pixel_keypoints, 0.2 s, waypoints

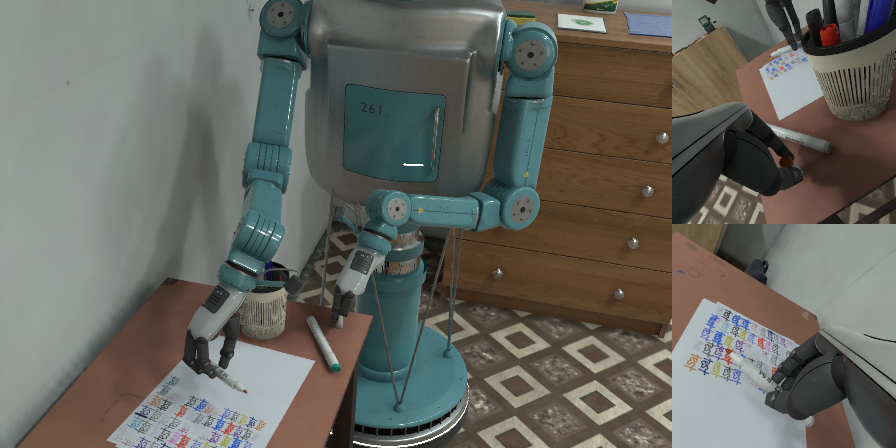R -194 229 1148, -4 87 48, -70 32 -63, 10, tips 15 33 124, 21 57 125, 4 58 125. L 3 170 1348, -27 81 52, 26 -46 85, 4, tips 15 -33 124, 16 -58 126, 7 -45 63. Camera 826, 4 -88 -48

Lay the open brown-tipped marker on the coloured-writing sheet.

R376619500385706497374715503t502514496i499491497m500497499 L519559500501629499499638502t501489497i502512496m500500500
